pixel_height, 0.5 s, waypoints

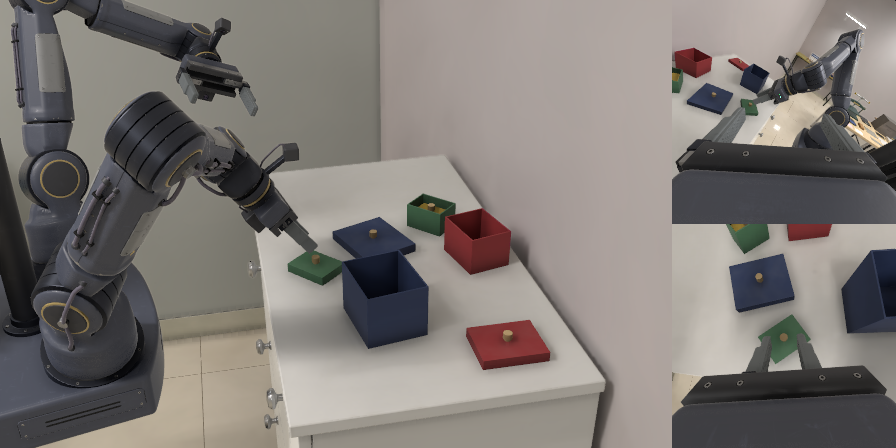R -78 686 1194, 55 81 21, 36 0 -93, 36. L -226 517 1413, 36 23 -91, -82 -40 -42, 110. Base. Camera 757, -2 48 88, 100 4 0

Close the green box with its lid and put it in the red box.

R314253035500500500500 L223101239 B500500500
